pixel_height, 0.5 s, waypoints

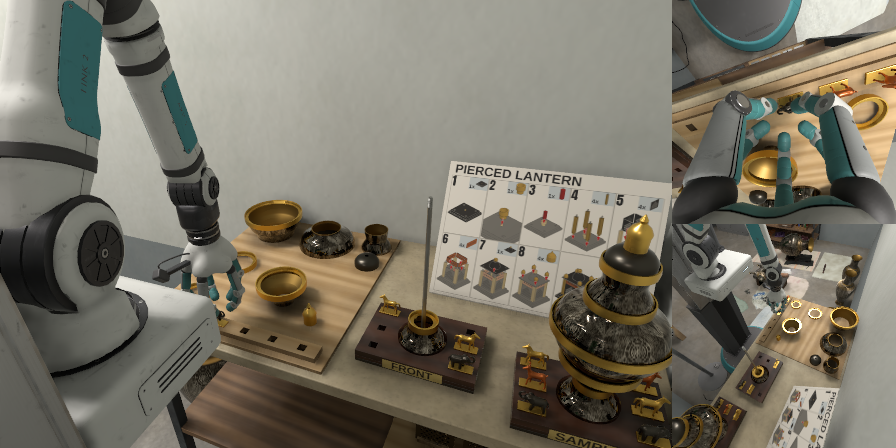R -264 561 721, 0 100 0, 10 0 100, 38, tips 0 -27 147, 25 -8 147, 16 22 146, -16 22 146, -26 -8 147. Base. Camera 641, -2 48 88, 100 5 0

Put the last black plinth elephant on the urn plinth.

R220314046500503500501t500500500i499500500m500500500r500500500l501500500 B500500500
